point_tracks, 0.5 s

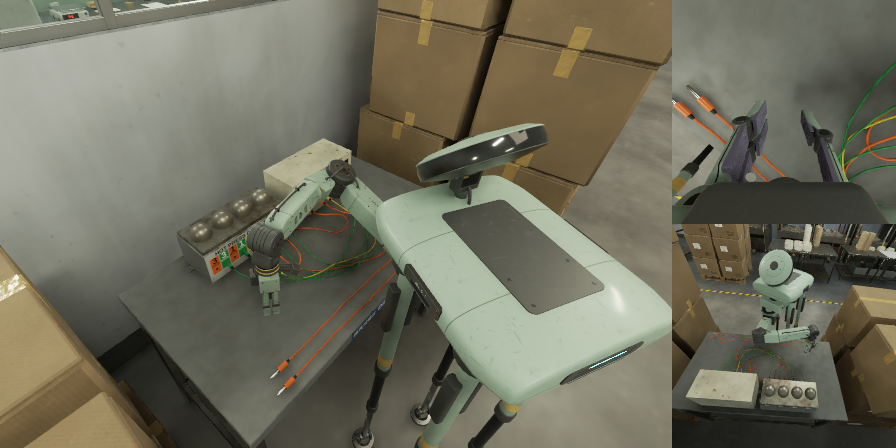R -189 224 1022, -7 75 65, -24 -65 72, 44. Base. Camera 952, 3 -75 -67
0: (267.1, 273.3, 0.943)
1: (270.5, 310.0, 0.999)
2: (268.1, 292.0, 1.045)
base: (0.000, 0.000, 0.000)

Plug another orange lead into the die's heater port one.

0: (279.0, 305.1, 0.874)
1: (286.9, 341.6, 0.932)
2: (275.0, 324.1, 0.970)
